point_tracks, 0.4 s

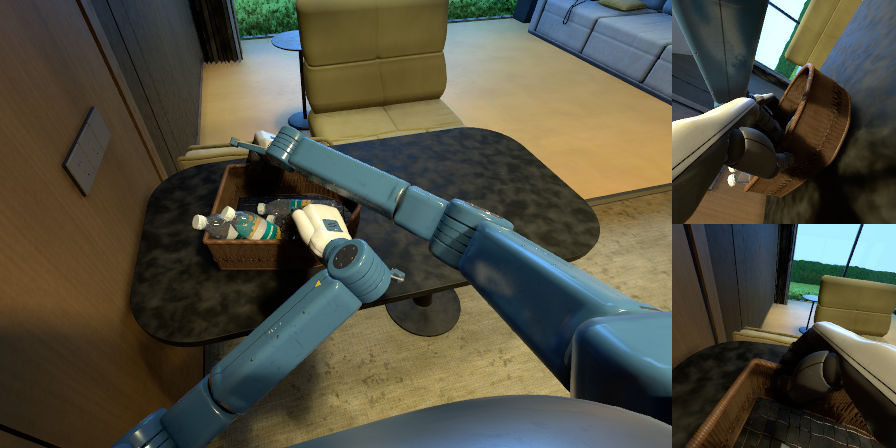R -254 -155 1018, -50 51 70, -3 -82 57, 0, tips 21 62 175, 29 84 177, 5 83 177, -18 82 172, -39 83 155. L -70 52 811, -47 36 80, 9 93 -37, 3, tips 21 -59 176, 29 -79 178, 6 -86 178, -17 -92 172, -39 -82 155. Camera 1516, 0 -70 -72
0: (264.1, 144.1, 0.933)
1: (249.4, 173.5, 1.012)
2: (250.2, 168.6, 1.023)
3: (0.021, 0.062, 0.175)
4: (0.029, 0.084, 0.177)
5: (0.005, 0.083, 0.177)
6: (-0.018, 0.082, 0.172)
7: (-0.039, 0.083, 0.155)
10: (328.8, 227.1, 0.715)
11: (305.8, 249.5, 0.807)
12: (305.3, 240.4, 0.815)
13: (0.021, -0.059, 0.176)
14: (0.029, -0.079, 0.178)
15: (0.006, -0.086, 0.178)
16: (-0.017, -0.092, 0.172)
17: (-0.039, -0.082, 0.155)

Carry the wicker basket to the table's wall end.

0: (227.3, 146.1, 0.920)
1: (214.5, 177.1, 0.994)
2: (214.8, 172.1, 1.005)
3: (0.025, 0.089, 0.163)
4: (0.029, 0.071, 0.173)
5: (0.006, 0.074, 0.174)
6: (-0.017, 0.078, 0.170)
7: (-0.038, 0.081, 0.154)
10: (305.6, 221.5, 0.721)
11: (283.4, 246.3, 0.807)
12: (282.0, 238.4, 0.814)
13: (0.025, -0.088, 0.163)
14: (0.028, -0.061, 0.171)
15: (0.006, -0.080, 0.175)
16: (-0.018, -0.090, 0.171)
